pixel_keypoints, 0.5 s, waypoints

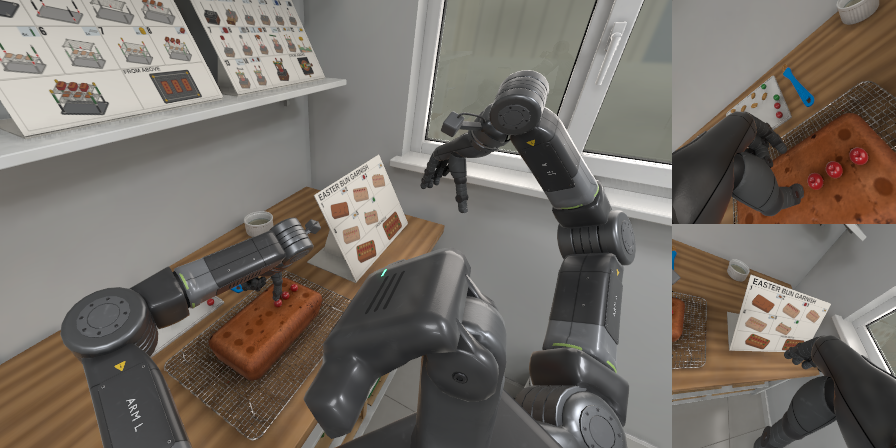R 220 -61 660, 0 86 52, -37 -48 80, 96, tips 15 -12 123, 21 106 124, 4 106 125, -13 107 122, -28 104 102. L -169 163 781, 0 85 52, 85 28 -45, 26, tips 15 -18 124, 15 -76 125, 6 -43 72, -10 -41 62, -22 -40 56. Base. Camera 679, 0 -86 -52

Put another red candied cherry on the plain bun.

R616367499624473499588438499 L337541483357608481343595487t500500500i500500500m500499503r500501503l501501503 B500500500
